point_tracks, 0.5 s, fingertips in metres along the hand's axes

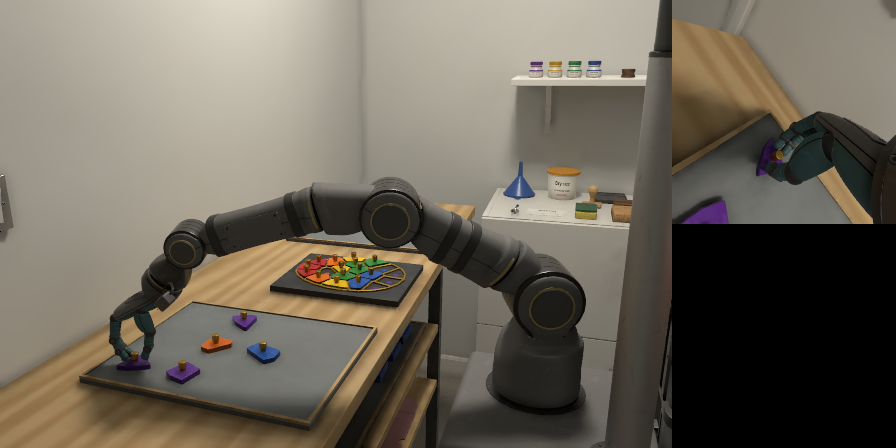R -328 211 1015, 2 96 28, -98 -3 19, 19, tips 13 23 104, 20 55 105, 5 54 105. Base. Camera 512, -2 -96 -28
0: (125.8, 283.4, 0.981)
1: (145.3, 352.5, 1.012)
2: (123.5, 350.8, 1.019)
3 thumb: (0.013, 0.023, 0.104)
4 index: (0.020, 0.055, 0.105)
5 middle: (0.005, 0.054, 0.105)
base: (0.000, 0.000, 0.000)

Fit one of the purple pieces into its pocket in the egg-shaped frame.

0: (125.6, 284.1, 0.982)
1: (140.8, 352.8, 1.014)
2: (127.7, 351.8, 1.018)
3 thumb: (0.013, 0.030, 0.104)
4 index: (0.020, 0.046, 0.105)
5 middle: (0.005, 0.044, 0.106)
